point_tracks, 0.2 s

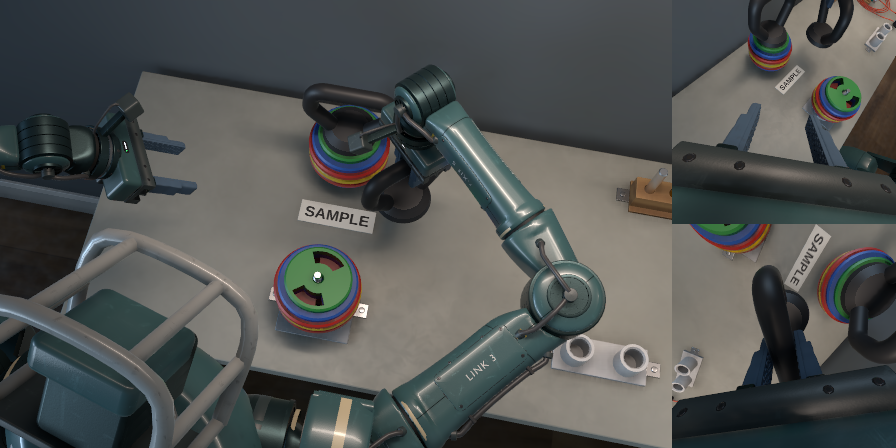R 108 -79 1249, -1 39 92, -53 -78 32, 26. L -219 -80 1194, 66 8 74, 32 87 -38, 56. Base. Camera 1335, 1 -39 -92
0: (416.6, 129.2, 1.138)
1: (416.9, 180.9, 1.242)
2: (399.6, 157.3, 1.256)
10: (105.7, 154.4, 1.104)
11: (186.2, 189.5, 1.179)
12: (172.8, 144.0, 1.208)
base: (0.000, 0.000, 0.000)

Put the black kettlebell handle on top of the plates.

0: (391.7, 144.8, 1.106)
1: (388.1, 190.7, 1.213)
2: (382.1, 179.0, 1.220)
10: (105.4, 154.8, 1.104)
11: (185.9, 189.8, 1.179)
12: (172.5, 144.2, 1.208)
